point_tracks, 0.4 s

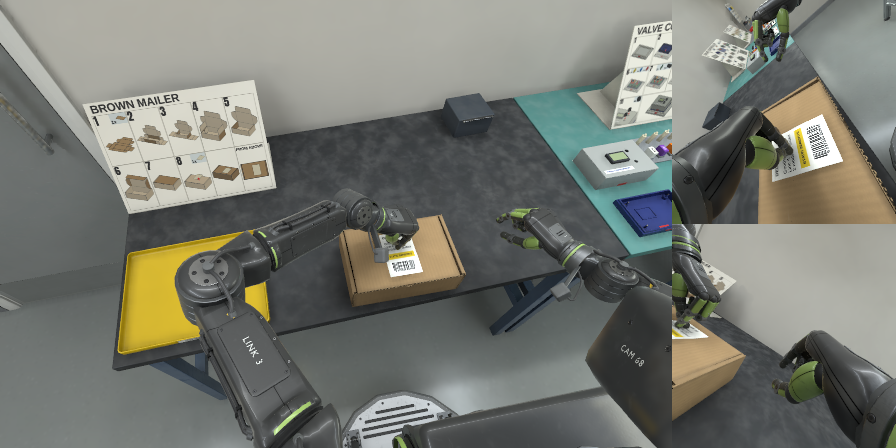R 383 8 831, -41 -3 91, -33 -93 -18, 10, tips 15 29 124, 15 64 126, 7 43 74, -10 40 66, -21 39 60. L 150 49 864, 9 52 85, -94 33 -10, 0, tips 8 -48 122, 18 -43 123, 6 -45 63, -10 -43 56, -22 -42 51. Base. Camera 848, -1 -54 -84
0: (553.2, 228.9, 0.722)
1: (504.5, 232.5, 0.834)
2: (501.3, 220.6, 0.828)
3: (0.015, 0.029, 0.124)
4: (0.015, 0.064, 0.126)
5: (0.007, 0.043, 0.074)
6: (-0.010, 0.040, 0.066)
7: (-0.021, 0.039, 0.060)
10: (401.6, 216.8, 0.762)
11: (394.3, 245.1, 0.863)
12: (402.1, 242.2, 0.865)
13: (0.008, -0.048, 0.122)
14: (0.018, -0.043, 0.123)
15: (0.006, -0.045, 0.063)
16: (-0.010, -0.043, 0.056)
17: (-0.022, -0.042, 0.051)
base: (0.000, 0.000, 0.000)

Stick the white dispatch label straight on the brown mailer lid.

0: (552.7, 228.8, 0.723)
1: (504.3, 232.3, 0.835)
2: (501.1, 220.5, 0.830)
3: (0.015, 0.030, 0.124)
4: (0.016, 0.064, 0.126)
5: (0.007, 0.043, 0.073)
7: (-0.021, 0.039, 0.059)
10: (402.5, 222.2, 0.759)
11: (395.0, 250.0, 0.860)
12: (403.0, 247.1, 0.863)
13: (0.016, -0.057, 0.119)
14: (0.019, -0.036, 0.120)
17: (-0.021, -0.041, 0.051)
